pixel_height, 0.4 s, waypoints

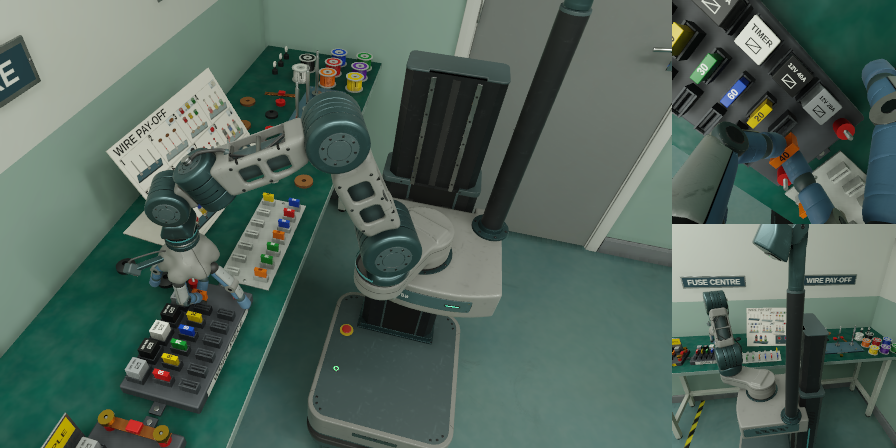R -240 774 582, 1 100 4, 25 -4 97, 1, tips 0 -10 155, 98 0 155, 0 10 156, -98 0 155. Base. Camera 869, 3 70 71, 100 -5 0

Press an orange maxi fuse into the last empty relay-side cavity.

R198292091499500501499t500523484i499500500m500464471r501500500 B500500500
